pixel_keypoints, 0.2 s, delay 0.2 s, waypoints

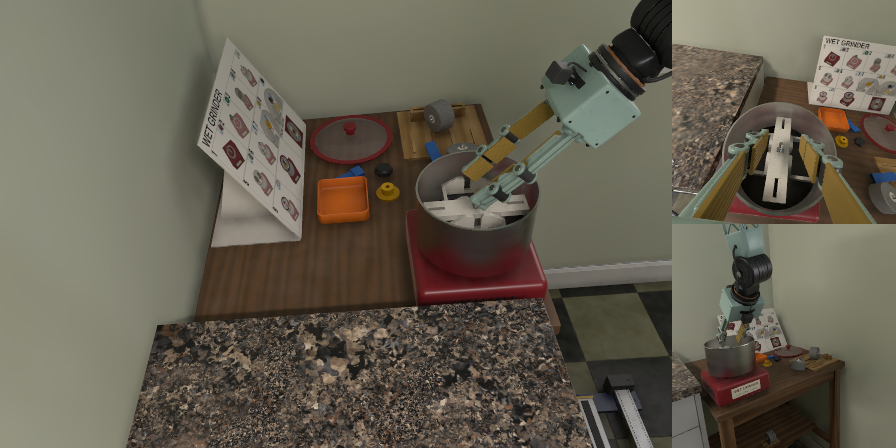R 241 -70 944, -62 57 54, -1 -70 72, 61. Camera 850, -10 -72 -69

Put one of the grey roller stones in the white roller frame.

R708320493655426483642368503
